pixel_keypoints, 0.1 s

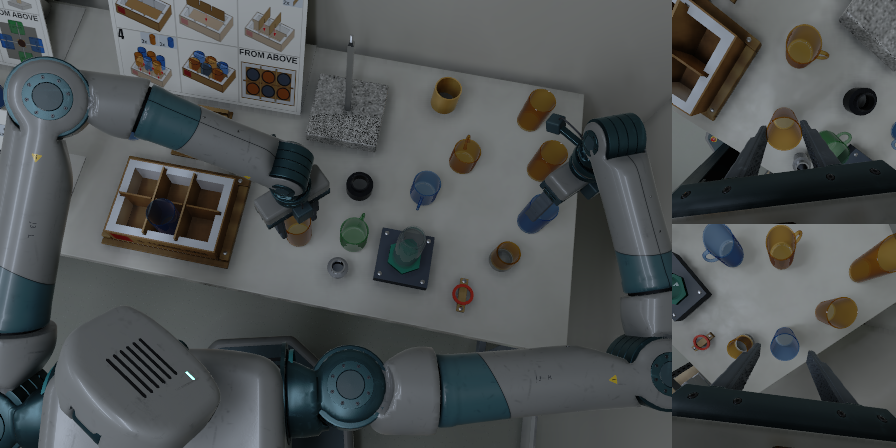R 415 -43 1097, -1 32 95, 83 -52 18, 82. L -78 -3 1129, -1 32 95, 83 -52 19, 57. Base. Camera 1150, 1 -32 -95

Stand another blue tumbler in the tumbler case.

L457461490474480490446506491 B500500500
